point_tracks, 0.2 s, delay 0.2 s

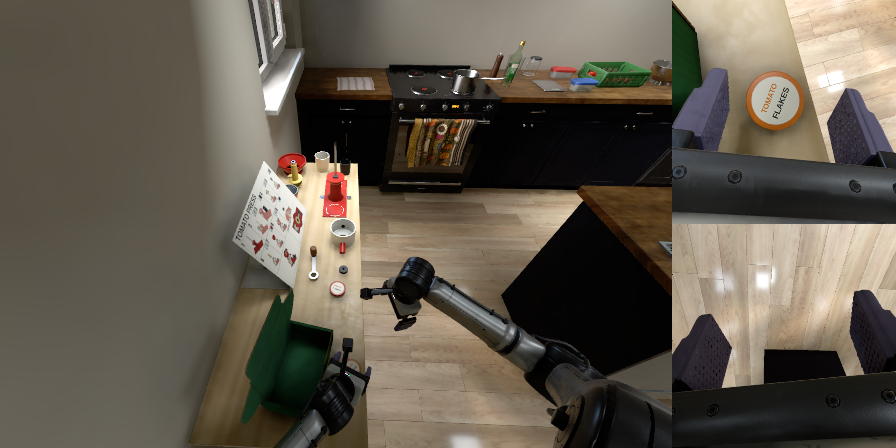R 164 236 754, -11 65 76, -25 -75 61, 94. L 42 387 727, 31 4 95, 90 32 -30, 78. Base. Camera 864, 0 -70 -72
0: (406.7, 287.4, 0.663)
1: (401.6, 327.6, 0.719)
2: (386.1, 289.0, 0.789)
10: (337.6, 391.2, 0.613)
11: (367.7, 375.2, 0.712)
12: (334.5, 357.9, 0.742)
base: (0.000, 0.000, 0.000)

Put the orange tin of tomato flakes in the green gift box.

0: (406.9, 287.5, 0.663)
1: (401.8, 327.6, 0.719)
2: (386.2, 289.1, 0.789)
10: (337.9, 390.7, 0.624)
11: (367.5, 374.8, 0.723)
12: (334.8, 357.9, 0.753)
